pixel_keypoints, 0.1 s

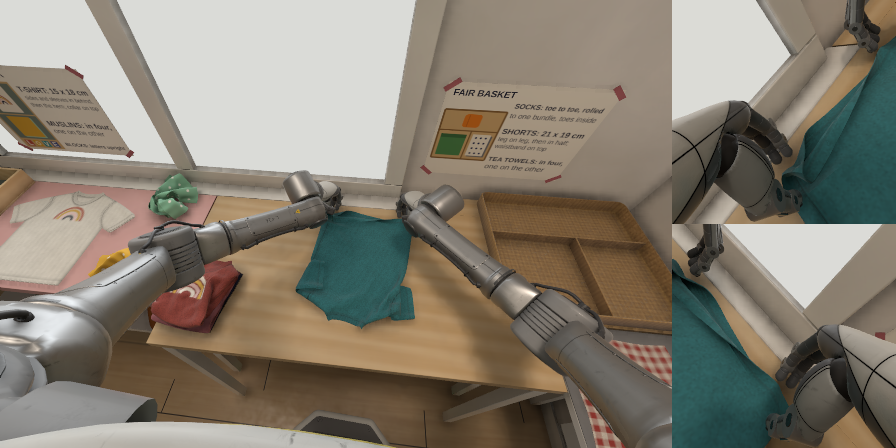R 220 -11 942, 0 59 81, -21 -79 57, 40, tips 14 23 134, 25 79 135, 7 79 135, -11 79 131. L -18 -39 965, 1 59 81, -50 71 -50, 40, tips 14 -23 134, 24 -79 135, 7 -79 135, -11 -79 131. Base. Head 9 52. Camera 1605, 0 -62 -79

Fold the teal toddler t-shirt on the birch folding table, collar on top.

R576457501570501511565481502t500500500i500500500m500501499 L492443501490489505499465506t500500500m500499500 B500500500
